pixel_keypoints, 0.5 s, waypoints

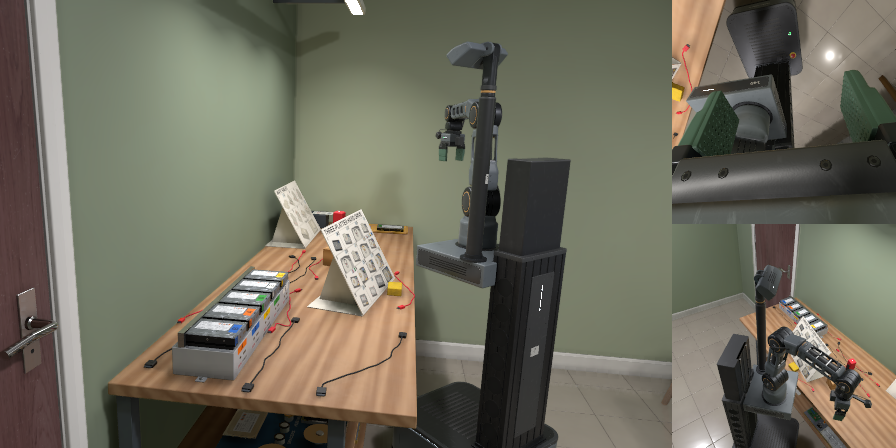R 501 -286 2225, -3 98 20, 81 -9 58, 94. Base. Camera 598, 3 -98 -20

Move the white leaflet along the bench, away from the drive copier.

R589373437580418447594416430
